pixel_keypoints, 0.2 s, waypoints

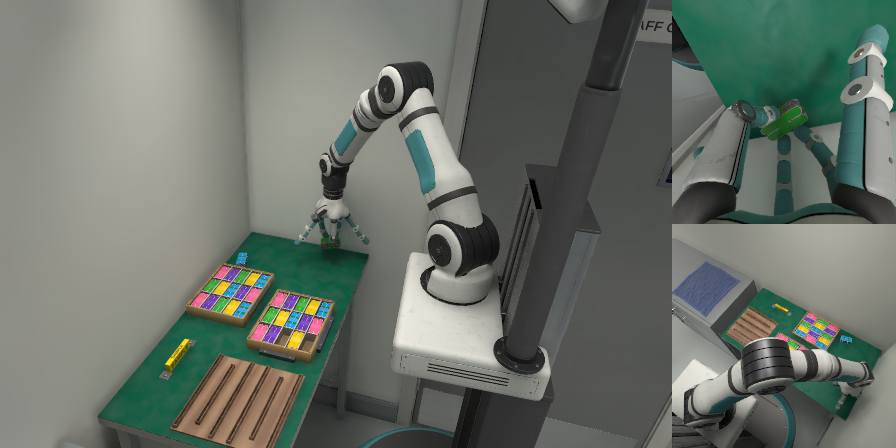R -16 44 1576, -5 86 51, -11 -51 85, 27, tips 0 -22 147, 106 -34 136, 12 17 147, -13 18 146, -106 -34 135. Base. Camera 917, 4 -86 -51

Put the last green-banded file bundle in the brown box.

R492476479492533482489522477t500502499i505499496m499497499r501499499l496499496 B500500500
